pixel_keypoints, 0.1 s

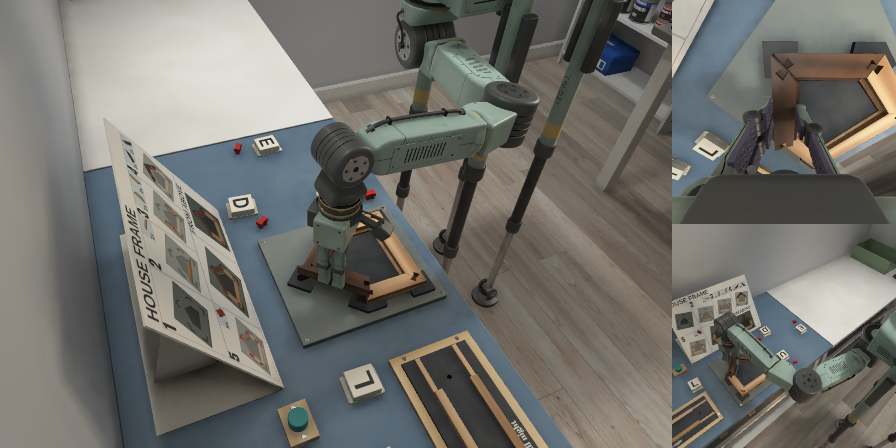R 0 77 883, -4 69 72, 37 -66 66, 27. Base. Camera 755, 4 -70 -72

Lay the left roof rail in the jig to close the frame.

R502494502497573512501560492 B500500500
